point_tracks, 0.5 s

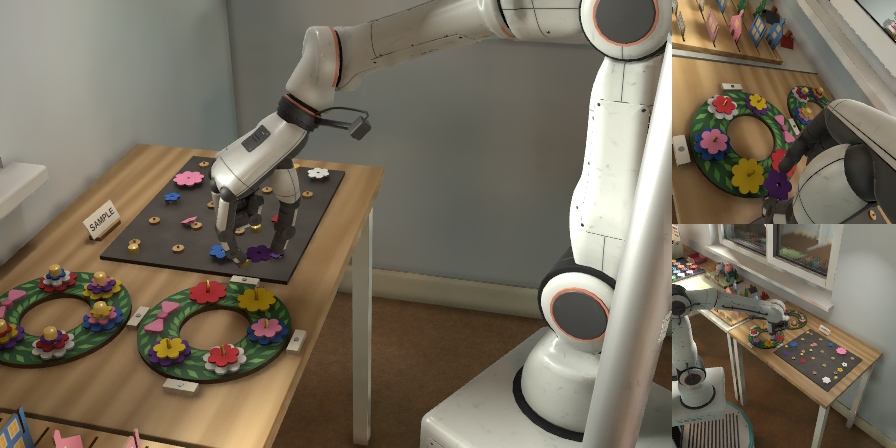R -112 35 1110, 1 85 53, -90 24 -36, 20, tips 21 38 177, 21 97 178, 9 62 99, -14 58 88, -31 56 80. Base. Camera 683, -2 -86 -52
0: (252.1, 174.2, 1.047)
1: (270.8, 243.3, 1.117)
2: (245.1, 250.2, 1.103)
3: (0.021, 0.038, 0.177)
4: (0.021, 0.097, 0.178)
5: (0.009, 0.062, 0.099)
6: (-0.014, 0.058, 0.088)
7: (-0.031, 0.056, 0.080)
base: (0.000, 0.000, 0.000)

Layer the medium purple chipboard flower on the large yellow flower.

0: (251.3, 182.9, 1.044)
1: (265.1, 253.4, 1.111)
2: (248.9, 258.0, 1.102)
3: (0.022, 0.040, 0.176)
4: (0.022, 0.094, 0.177)
7: (-0.030, 0.056, 0.080)
